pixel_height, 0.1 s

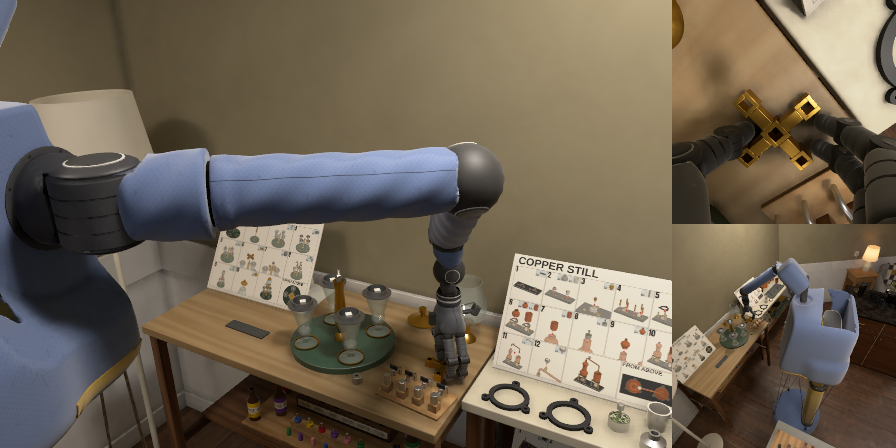R 235 864 1243, 0 100 0, 19 0 -98, 63, tips 0 -44 177, 15 42 178, -15 42 178. Base. Camera 891, -2 35 94, 100 6 0

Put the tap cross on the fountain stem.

R447362026500500500501t500500500i500500500m500500500
